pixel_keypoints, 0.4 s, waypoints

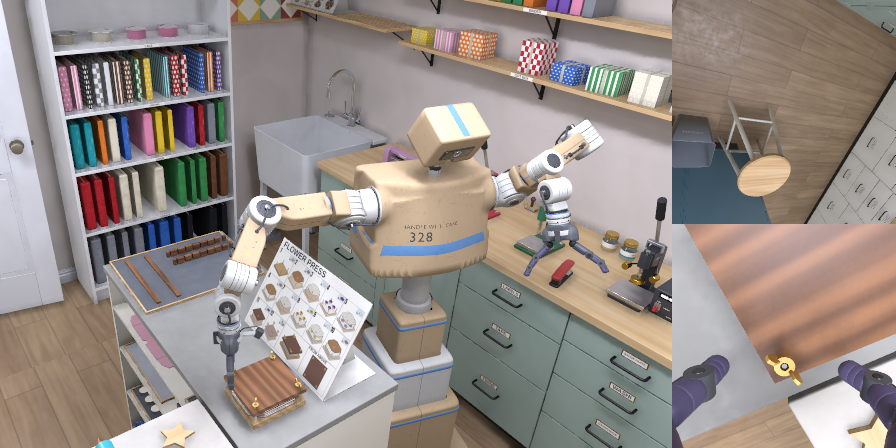R -278 392 1537, -5 88 48, 15 48 -86, 80, tips 0 -49 146, 0 48 146. L 621 141 1570, 16 98 12, 84 -8 -53, 126, tips 0 101 127, 0 -100 130. Base. Camera 2031, 5 -88 -48

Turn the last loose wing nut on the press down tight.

R392636479394670482394713476t500500500i500500500 L721512500755575500699577500t500500499i500498499 B500500500
